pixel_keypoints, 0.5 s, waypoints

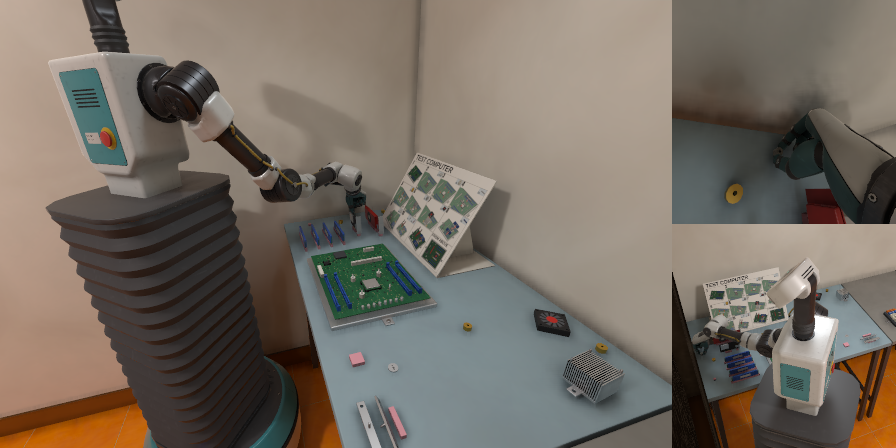R 72 -45 1308, 6 89 44, 20 -45 87, 1, tips 15 35 124, 16 58 126, 7 44 70, -10 40 61, -21 39 55. Base. Camera 510, -6 -91 -41

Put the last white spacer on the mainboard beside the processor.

R514435491514476495515475488t500504499i500495498m500500498r500501499l501500499 B500500500
